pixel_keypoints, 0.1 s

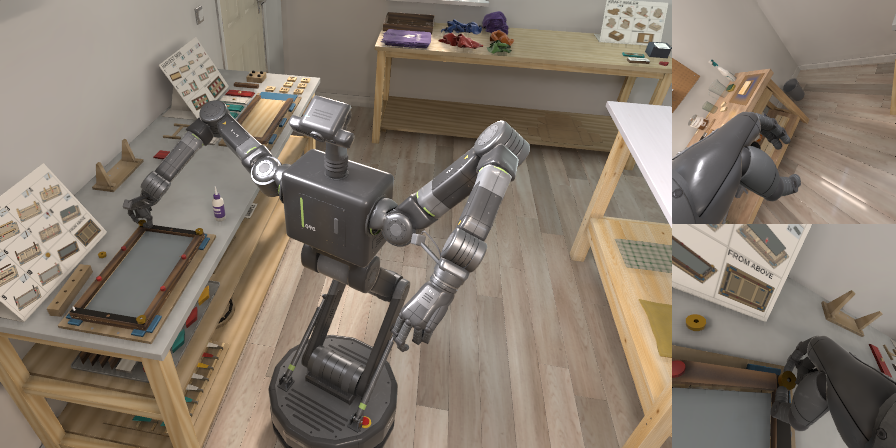R -670 6 1726, -2 81 59, -83 -34 44, 10, tips 17 29 106, 18 64 107, 6 45 64, -10 38 58, -22 41 51. L 164 240 1071, -2 79 62, 75 -40 52, 46, tips 15 -16 124, 24 -77 125, 6 -77 125, -10 -40 66, -22 -39 60. Base. Camera 1119, 1 -79 -62

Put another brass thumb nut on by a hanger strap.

R299459498307503500306499500t501504498i500497499m500500500r500500500l501500500 L581607500586652501563678498t500500500i500501500m500500500r500500500l500500499 B500500500
